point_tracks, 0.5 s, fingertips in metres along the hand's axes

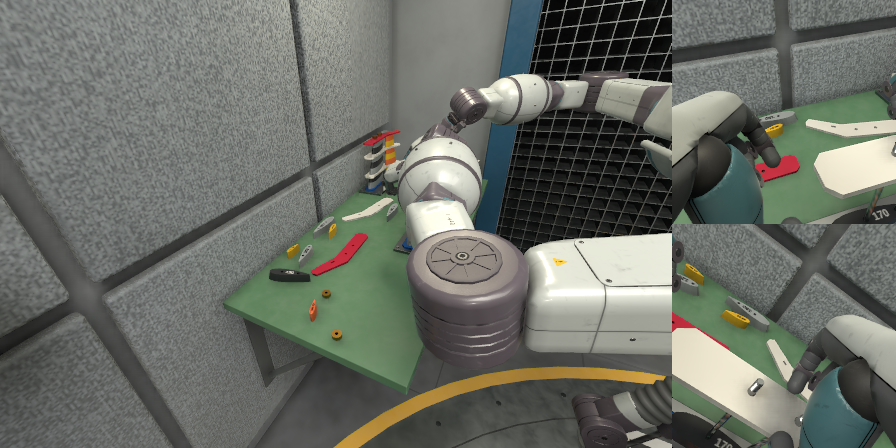R 302 -170 1040, 9 86 49, -87 -18 47, 27, tips 24 26 135, 25 90 136, 8 56 78. L 215 -88 915, 30 57 77, 86 19 -48, 36, tips 23 -19 141, 23 -97 142, 8 -54 93. Base. Camera 1422, -8 -87 -49
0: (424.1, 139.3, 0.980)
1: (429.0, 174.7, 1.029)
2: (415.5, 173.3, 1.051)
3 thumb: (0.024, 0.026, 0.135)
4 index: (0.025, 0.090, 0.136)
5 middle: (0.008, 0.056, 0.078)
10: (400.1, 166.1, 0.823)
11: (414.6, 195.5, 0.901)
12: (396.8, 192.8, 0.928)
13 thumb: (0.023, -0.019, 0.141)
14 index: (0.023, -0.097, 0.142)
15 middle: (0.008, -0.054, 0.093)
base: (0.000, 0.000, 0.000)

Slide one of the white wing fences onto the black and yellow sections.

0: (424.2, 139.2, 0.980)
1: (426.8, 174.3, 1.032)
2: (417.7, 173.4, 1.047)
3 thumb: (0.025, 0.049, 0.125)
4 index: (0.029, 0.065, 0.125)
5 middle: (0.009, 0.056, 0.078)
10: (407.3, 158.6, 0.855)
11: (420.7, 187.6, 0.934)
12: (403.1, 185.2, 0.961)
